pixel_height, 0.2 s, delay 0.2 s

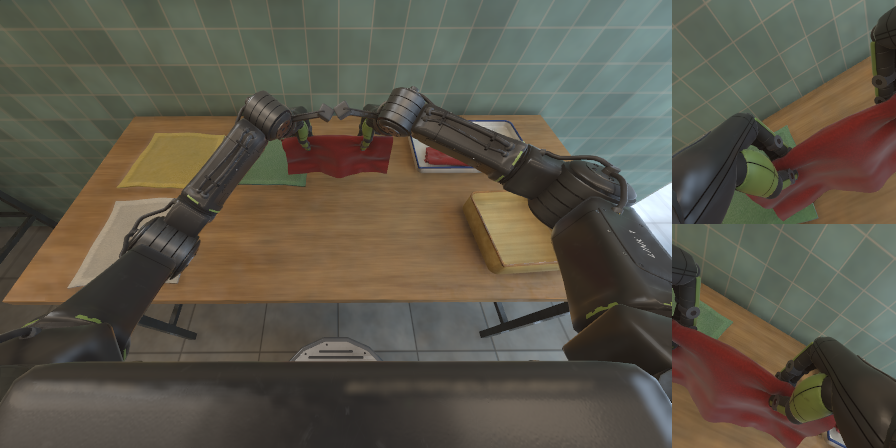R 73 428 533, -14 97 18, 1 -18 98, 1, tips 16 32 125, 24 50 126, 7 46 125, -10 43 56, -22 41 51. L -77 436 536, 16 97 18, 0 18 -98, 0, tips 16 -35 125, 25 -50 125, 6 -46 124, -10 -43 56, -22 -42 51. Base. Head 0 57. Camera 585, 0 84 54, 100 0 0

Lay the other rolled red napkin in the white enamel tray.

R363140157500500500499t501521493i497489496m498493496r500500500l500500500 L306142150500500500500t501481493i496510496m499506497r500500500l500500500 B501493500
